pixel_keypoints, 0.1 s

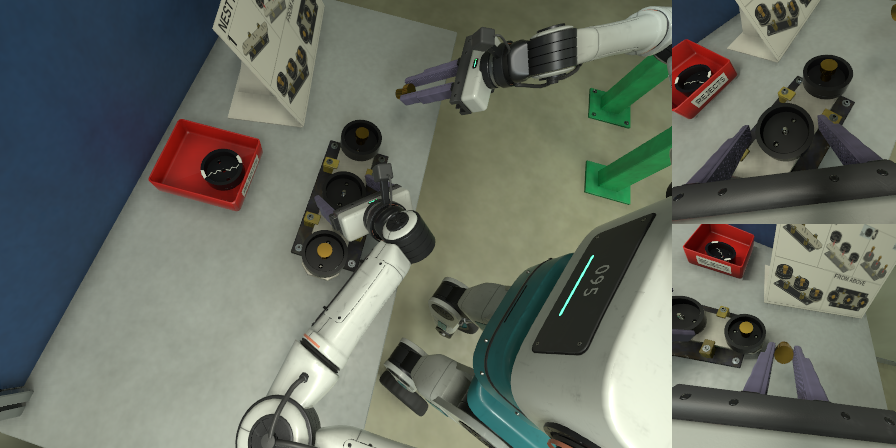R 154 -275 696, -64 -9 76, 28 -95 13, 29. L 20 -69 716, -33 -34 88, 90 -40 18, 108. Base. Camera 725, 5 -33 -94

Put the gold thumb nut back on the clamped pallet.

R627280500570313501575288499 L538479449541434458484470456 B500500500
